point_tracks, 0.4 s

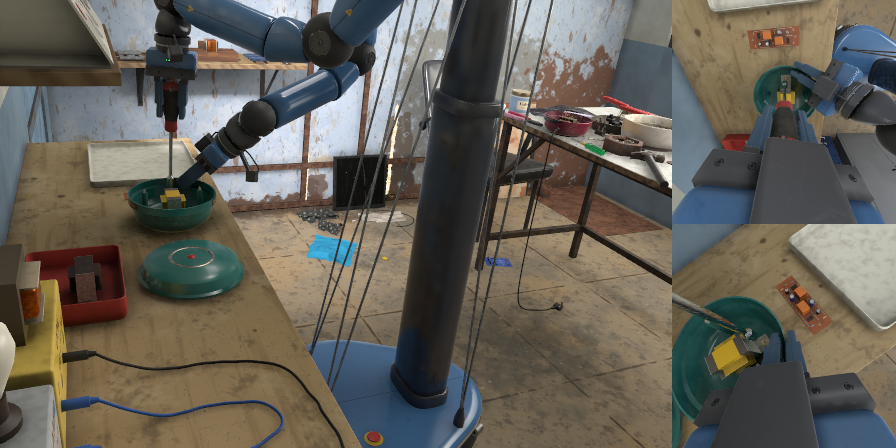R -337 -97 1336, -77 57 29, 7 -36 93, 11. L -340 -232 1231, -13 91 40, 98 7 16, 33. Base. Camera 1350, 8 -91 -41
0: (222.7, 147.1, 1.302)
1: (182.1, 181.8, 1.322)
2: (186.3, 177.8, 1.350)
10: (171.3, 50.9, 1.184)
11: (183.3, 111.8, 1.236)
12: (156.8, 109.2, 1.227)
base: (0.000, 0.000, 0.000)

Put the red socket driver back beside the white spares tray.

0: (229.7, 132.1, 1.297)
1: (186.8, 170.6, 1.297)
2: (194.8, 161.3, 1.362)
10: (175.1, 41.3, 1.170)
11: (178.1, 101.5, 1.226)
12: (167.8, 100.4, 1.221)
